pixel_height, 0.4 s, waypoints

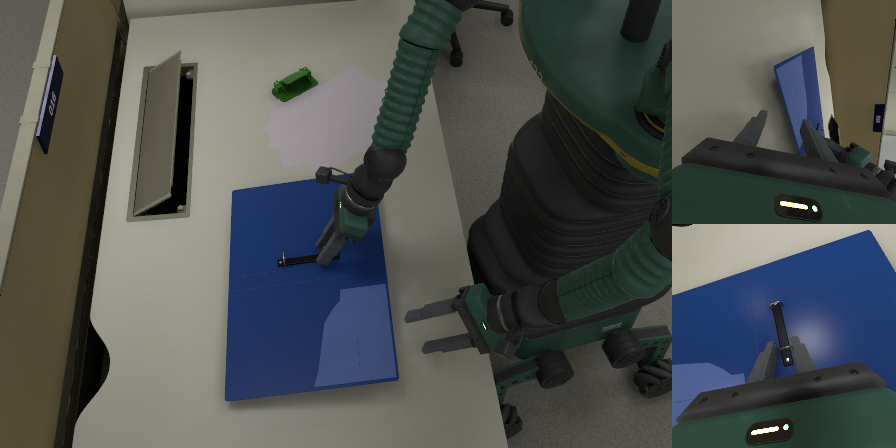R -80 1261 890, -45 89 -10, -4 9 100, 28. L 95 1239 694, -83 55 12, -44 -76 48, 58. Camera 1311, -4 80 60, 100 5 0

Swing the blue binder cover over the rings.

R323250051500500501472 L405334058500500500494
